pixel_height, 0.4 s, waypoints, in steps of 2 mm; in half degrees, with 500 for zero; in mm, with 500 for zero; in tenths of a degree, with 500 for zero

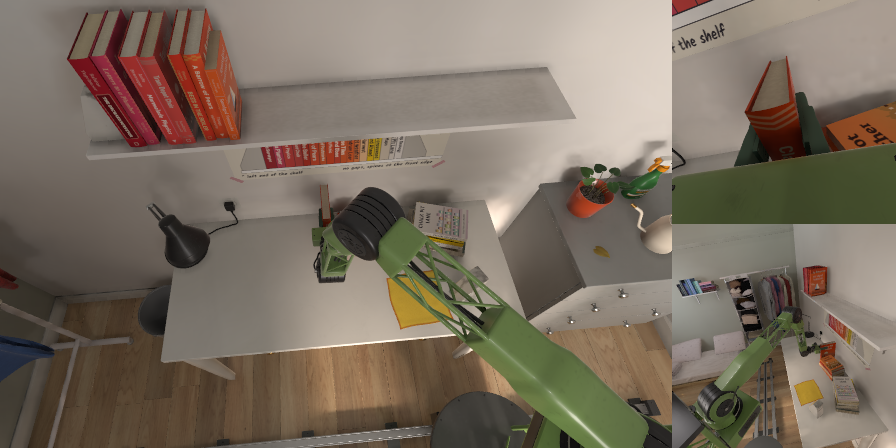R -55 1145 725, -9 0 100, 100 0 9, 29. Base. Camera 2093, -1 87 50, 100 2 0

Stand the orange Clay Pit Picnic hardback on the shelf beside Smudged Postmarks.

R325210533500500500489 B500500500
